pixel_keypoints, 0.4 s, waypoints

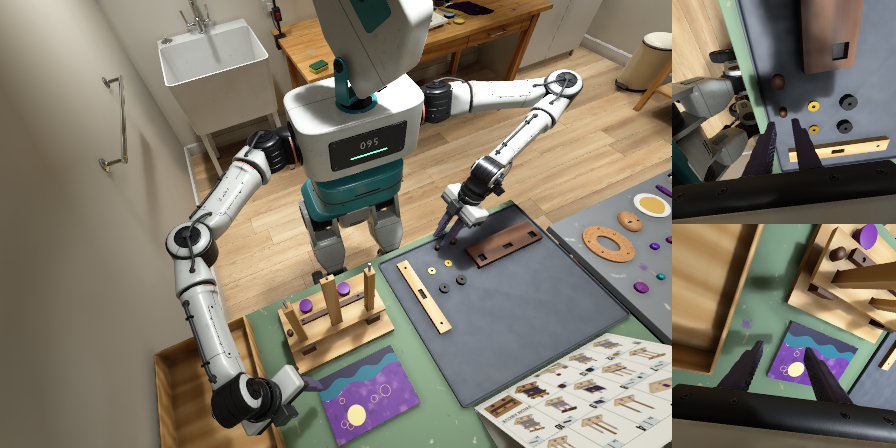R -71 395 715, 34 45 83, 71 -70 9, 66. L 325 43 973, -20 67 71, 40 72 -57, 26. Base. Camera 906, -8 -58 -81

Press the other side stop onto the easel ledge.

R462775487468788496501759479 L622478500 B500500500
